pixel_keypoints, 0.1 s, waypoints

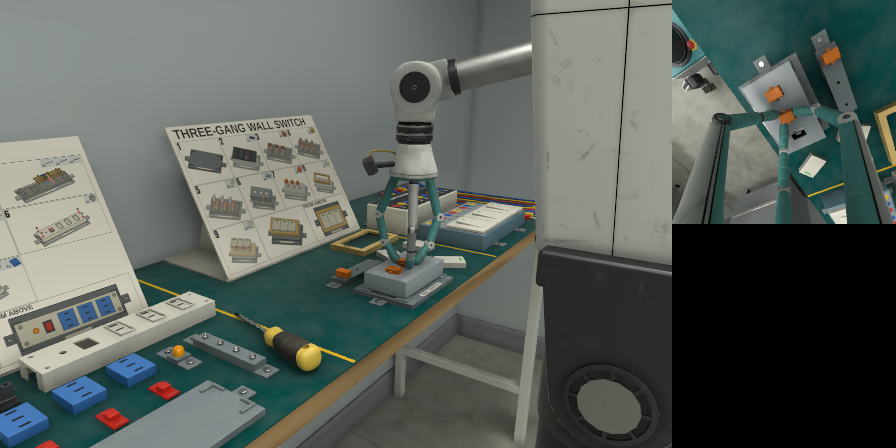R 126 62 918, 0 96 27, 9 -27 96, 21, tips 0 -15 199, 20 10 199, -11 6 199. Base. Camera 359, 1 -96 -27

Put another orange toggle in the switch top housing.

R574452500572560498571546503t500499500i501501500m499500500 B500500500
